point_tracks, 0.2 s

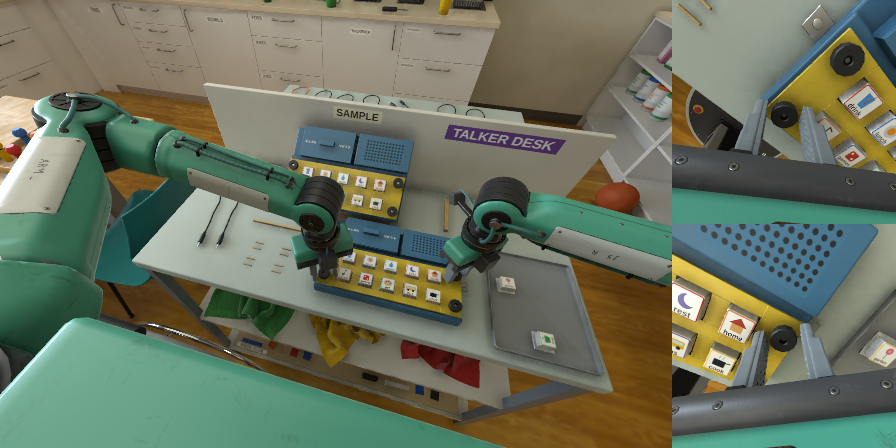R 261 108 592, 0 66 75, 91 -31 28, 32. L -27 104 595, 0 65 76, 95 -25 21, 32. Base. Camera 572, 0 -65 -76
0: (477.4, 238.5, 0.502)
1: (445.9, 277.0, 0.585)
2: (464.9, 268.4, 0.599)
10: (320.5, 237.3, 0.504)
11: (334.1, 267.5, 0.601)
12: (311.2, 274.3, 0.590)
base: (0.000, 0.000, 0.000)

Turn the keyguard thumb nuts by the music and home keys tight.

0: (477.9, 238.9, 0.501)
1: (450.4, 275.1, 0.588)
2: (461.0, 270.3, 0.596)
10: (320.7, 237.2, 0.504)
11: (329.3, 269.0, 0.598)
12: (316.5, 272.8, 0.592)
